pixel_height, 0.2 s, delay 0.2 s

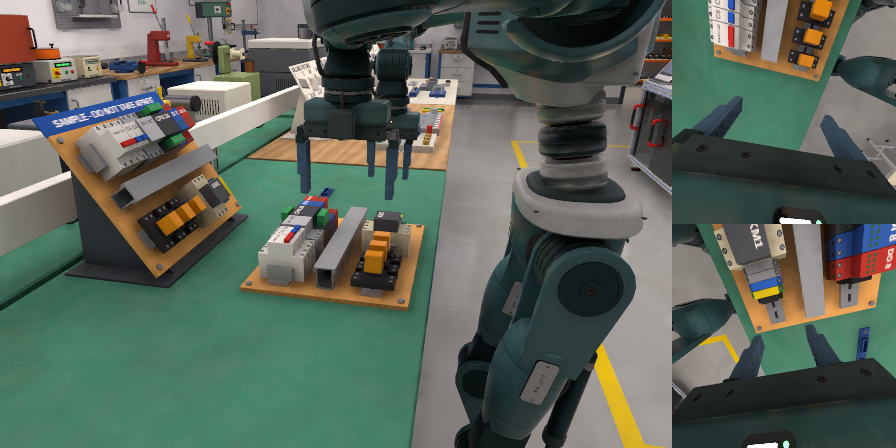R 107 287 1006, -1 100 1, -97 -1 24, 59. L 15 219 689, 0 100 0, 97 0 -23, 110. Base. Camera 420, 0 37 93, 100 0 0

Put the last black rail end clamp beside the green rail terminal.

R382134197500500500551 L346186202 B500500500
